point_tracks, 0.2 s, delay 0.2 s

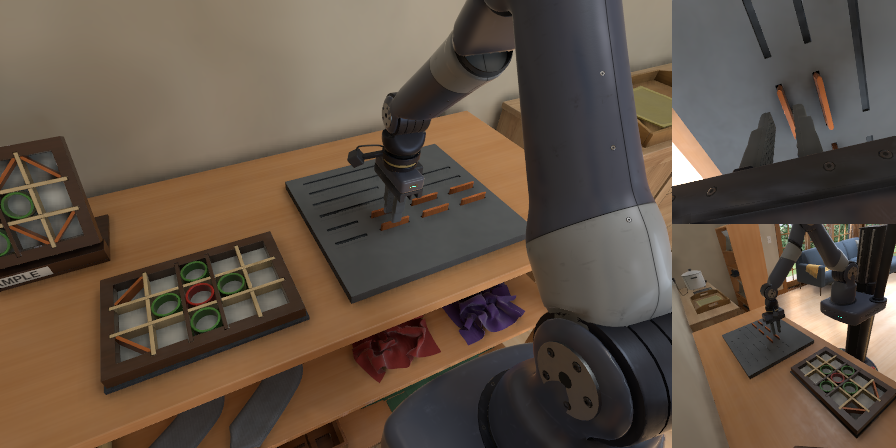R 118 -25 818, -1 73 68, -36 -64 68, 22. Base. Camera 605, 0 -73 -68
0: (398.6, 162.5, 0.736)
1: (396.5, 217.1, 0.804)
2: (387.1, 204.6, 0.832)
base: (0.000, 0.000, 0.000)

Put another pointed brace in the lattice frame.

0: (402.7, 164.3, 0.745)
1: (401.0, 217.7, 0.814)
2: (390.9, 205.5, 0.842)
